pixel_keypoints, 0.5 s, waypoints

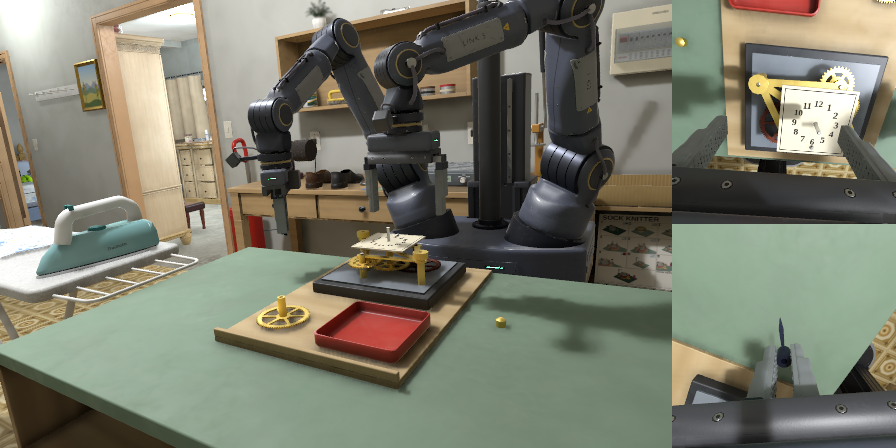R -110 5 964, 8 97 22, 4 -22 97, 13. L 118 -31 783, 8 97 22, -84 -5 53, 110. Base. Camera 311, -8 -97 -22

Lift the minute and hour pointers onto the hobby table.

R419465553425547558426543545 L545385557518484554584488559 B500500500
